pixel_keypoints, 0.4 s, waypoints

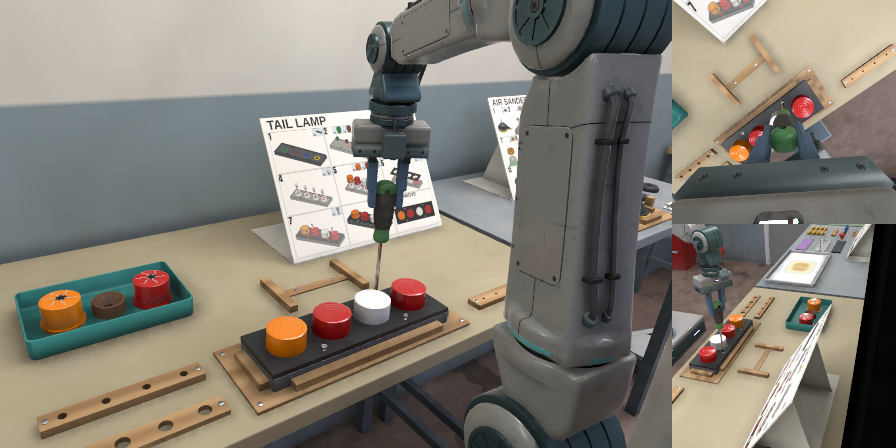R 77 -39 806, -4 91 40, 100 2 6, 31. Base. Camera 1351, 6 -92 -40

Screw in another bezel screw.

R555354502540461521557474481 B500500500
